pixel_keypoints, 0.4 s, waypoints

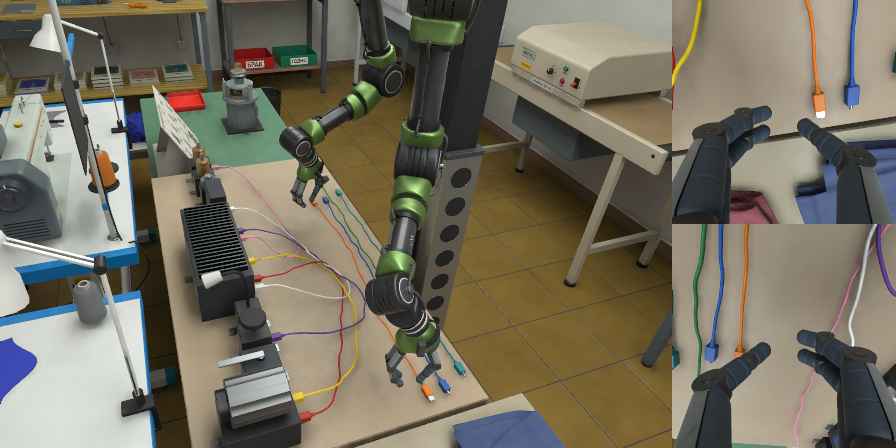R -94 -78 1653, -13 81 57, -70 34 -63, 28, tips 0 -23 146, 12 22 146, -12 22 146. L 158 328 1104, -7 85 51, 100 4 7, 28, tips 0 23 146, 12 -21 147, -12 -22 147. Base. Camera 1768, 4 -82 -58

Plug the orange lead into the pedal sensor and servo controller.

R482407545486449544471455549t500500500i500500500m500500500 L598665526602721530580730518t500500500i500500500m500500500 B500500500
